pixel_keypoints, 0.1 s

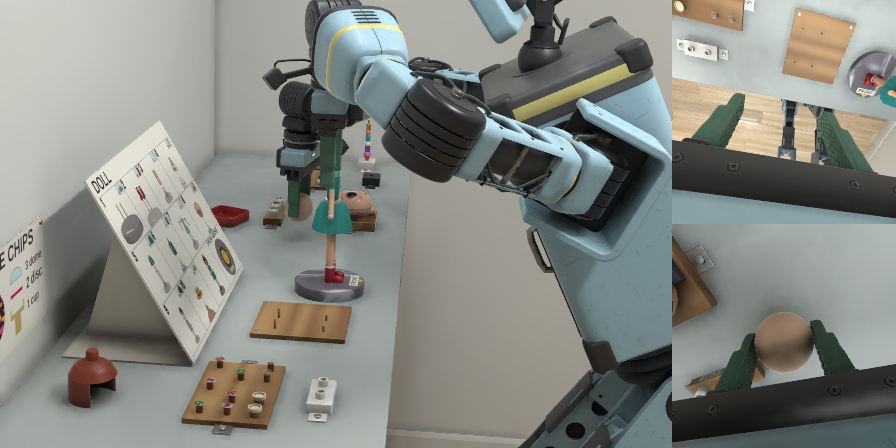R -72 -33 2138, -5 96 29, -27 27 -93, 55. L -7 -78 1580, -3 95 30, 10 -29 95, 80. Base. Camera 657, 4 -96 -29

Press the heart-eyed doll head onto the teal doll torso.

R463380496461463494461477498 L496295500 B500500500
